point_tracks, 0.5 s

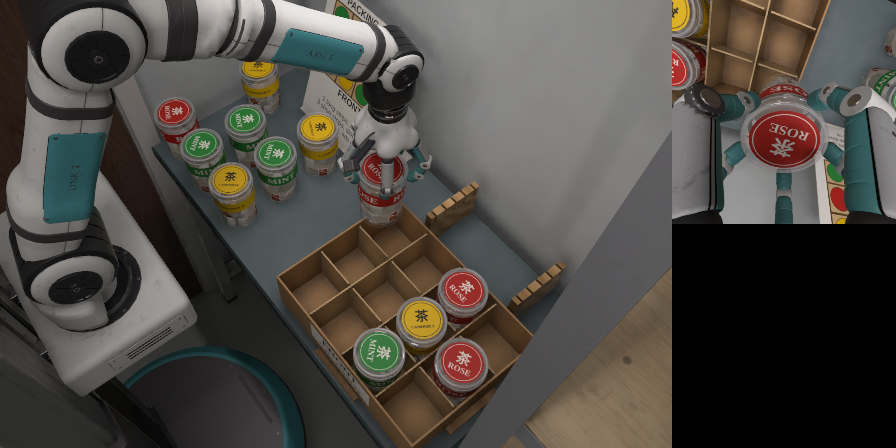R 80 -94 1065, 2 51 86, -2 -86 51, 83, tips 0 -49 146, 47 -16 146, 29 40 147, -29 40 146, -46 -15 146. Base. Camera 1155, -2 -52 -85
0: (385.6, 121.4, 0.962)
1: (384.0, 192.7, 1.038)
2: (380.2, 143.5, 1.091)
3: (0.000, -0.049, 0.146)
4: (0.047, -0.016, 0.146)
5: (0.029, 0.040, 0.147)
6: (-0.029, 0.040, 0.146)
7: (-0.046, -0.015, 0.146)
base: (0.000, 0.000, 0.000)

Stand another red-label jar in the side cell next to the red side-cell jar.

0: (439.4, 160.7, 0.922)
1: (433.5, 228.1, 1.002)
2: (427.9, 182.9, 1.048)
3: (0.000, -0.038, 0.144)
4: (0.033, -0.011, 0.143)
5: (0.020, 0.027, 0.143)
6: (-0.019, 0.028, 0.143)
7: (-0.032, -0.010, 0.143)
